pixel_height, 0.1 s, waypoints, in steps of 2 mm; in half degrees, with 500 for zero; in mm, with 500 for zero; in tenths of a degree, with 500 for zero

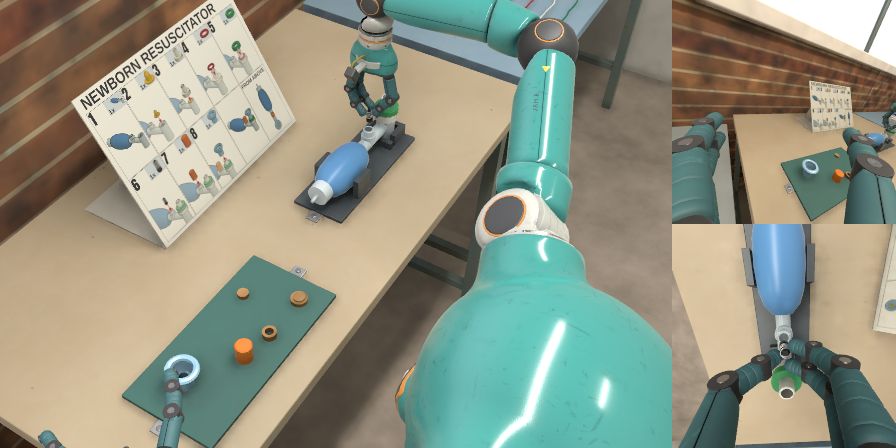R 76 977 1278, 0 100 1, -85 -1 53, 3, tips 0 -11 145, 12 12 147, -12 7 146. L -247 846 533, -50 7 86, 85 -15 51, 126, tips 0 75 145, 12 -74 147, -12 -74 147. Base. Camera 1919, 1 71 70, 100 -1 0

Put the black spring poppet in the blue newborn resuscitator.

R370114463500500508497t500502499i500496499m500500500 L112412537 B500500500
